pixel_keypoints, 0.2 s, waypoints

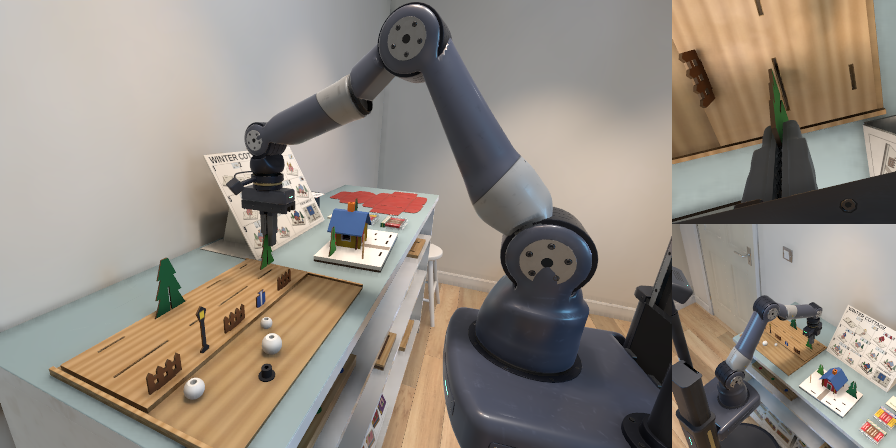R -153 36 747, -3 95 30, -93 -14 34, 2. Base. Camera 356, 3 -95 -30

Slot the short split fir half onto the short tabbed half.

R437433504441510508435509502 B500500500
